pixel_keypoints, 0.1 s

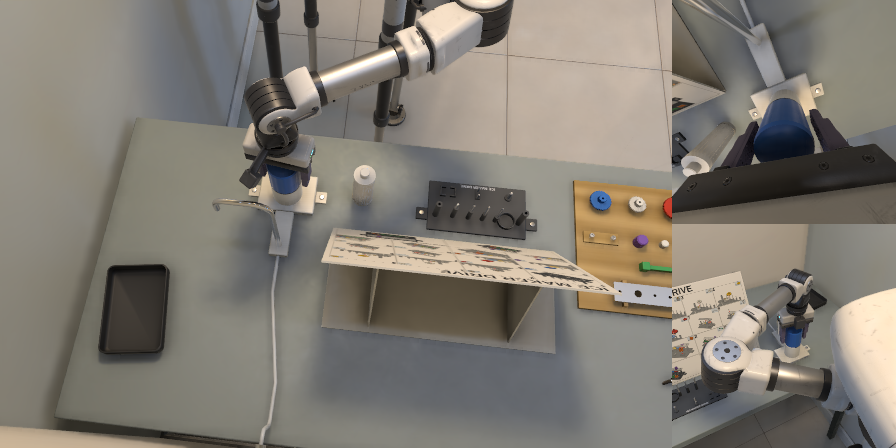R -94 -91 1063, 1 37 93, -96 -24 10, 69. Base. Camera 1901, 0 -36 -93

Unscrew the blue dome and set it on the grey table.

R442375500465446494430403506
